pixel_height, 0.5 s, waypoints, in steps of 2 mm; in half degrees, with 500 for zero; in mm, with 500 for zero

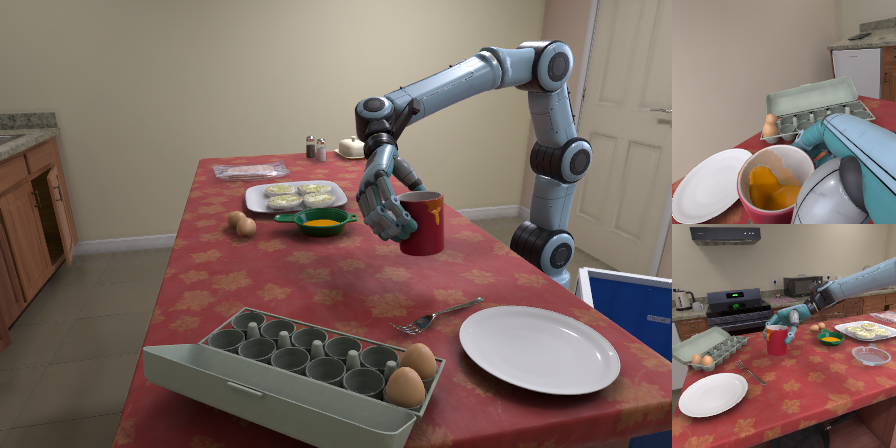R 139 267 746, 58 65 -49, -64 -2 -77, 70, tips 18 12 148, 24 99 149, 5 101 149, -15 95 145, -33 96 130. Camera 1344, 0 35 94, 100 1 0

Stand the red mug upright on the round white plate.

R521273529510470510485t502530496i499484499m500489498r501497500l500500500
